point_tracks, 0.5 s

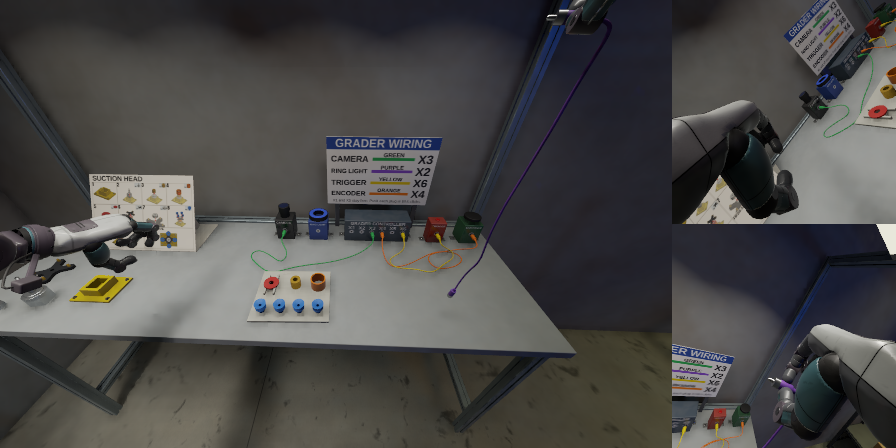R 299 -248 279, 16 48 86, 48 -80 35, 0, tips 24 42 133, 27 69 135, 9 56 79. L -499 73 578, -1 52 85, -46 75 -46, 16, tips 24 -32 134, 26 -84 135, 9 -54 93. Base. Camera 1494, 0 -82 -58
0: (691.7, -166.8, 0.175)
1: (574.0, 28.1, 0.275)
2: (575.8, 20.2, 0.282)
3: (0.024, 0.042, 0.133)
4: (0.027, 0.069, 0.135)
5: (0.009, 0.056, 0.079)
10: (100.4, 228.1, 0.475)
11: (135.3, 257.3, 0.569)
12: (147.6, 245.8, 0.586)
13: (0.024, -0.032, 0.134)
14: (0.026, -0.084, 0.135)
15: (0.009, -0.054, 0.093)
base: (0.000, 0.000, 0.000)

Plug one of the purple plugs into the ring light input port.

0: (694.7, -169.6, 0.174)
1: (575.2, 27.4, 0.274)
2: (577.0, 19.4, 0.281)
3: (0.026, 0.053, 0.128)
4: (0.029, 0.059, 0.130)
10: (99.8, 228.3, 0.474)
11: (134.8, 257.5, 0.568)
12: (147.3, 245.8, 0.585)
15: (0.009, -0.055, 0.093)
base: (0.093, -0.002, 0.000)
